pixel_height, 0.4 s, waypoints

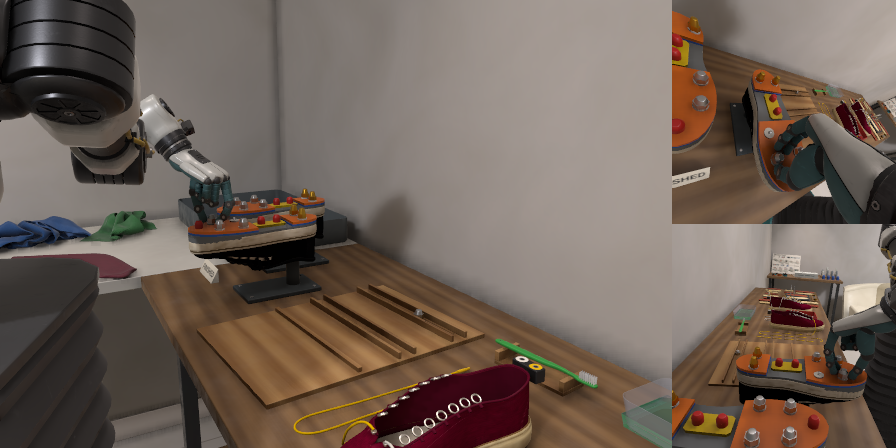R -250 247 1090, 0 100 0, 97 0 -24, 19, tips 11 29 124, 25 62 125, 6 65 126, -10 42 58, -22 41 52. Base. Camera 418, 0 24 97, 100 1 0

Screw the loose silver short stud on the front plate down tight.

R211216169500482501502t504499500i499503500m500500499r500499506l500499504 B500500500
